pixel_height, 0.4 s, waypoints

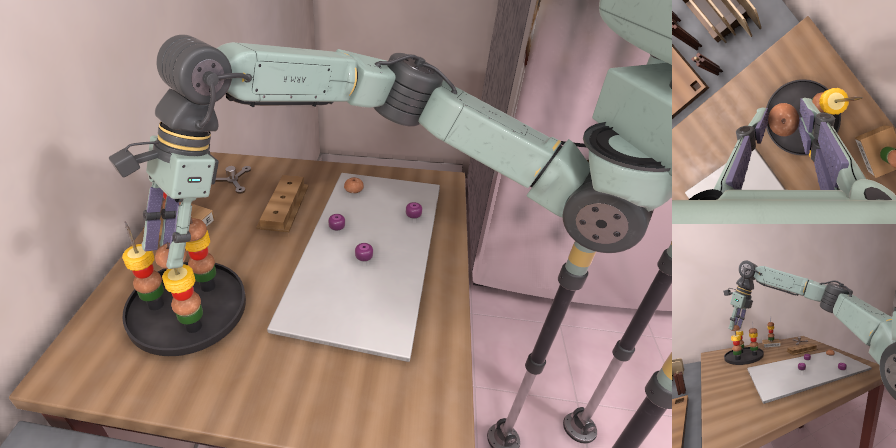R -244 433 504, -29 93 -24, -64 0 77, 40. Base. Camera 613, -1 62 78, 100 2 0

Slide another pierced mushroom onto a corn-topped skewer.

R171260153500500500512 B500500500
